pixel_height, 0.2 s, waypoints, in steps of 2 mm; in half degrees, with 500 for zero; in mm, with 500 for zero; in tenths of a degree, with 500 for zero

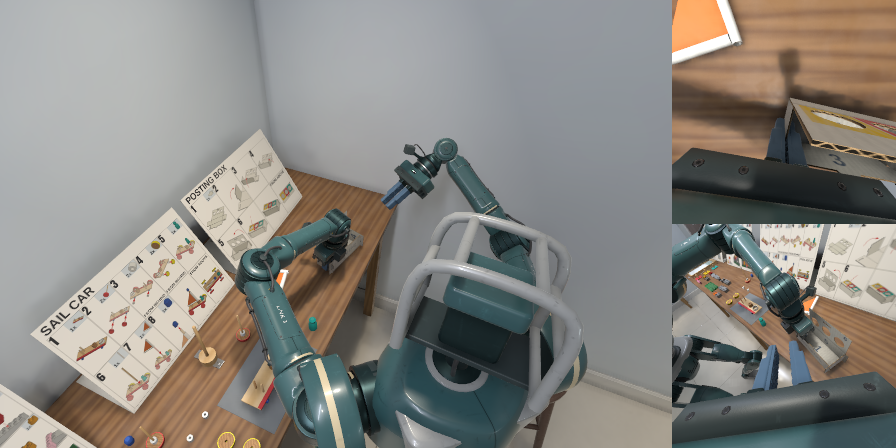R 149 710 815, -73 55 -40, -45 4 89, 16. L -26 937 774, -15 98 9, 62 3 78, 1. Base. Camera 1730, 0 70 72, 100 0 0

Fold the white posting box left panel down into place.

R387201510 L326267390500500500499
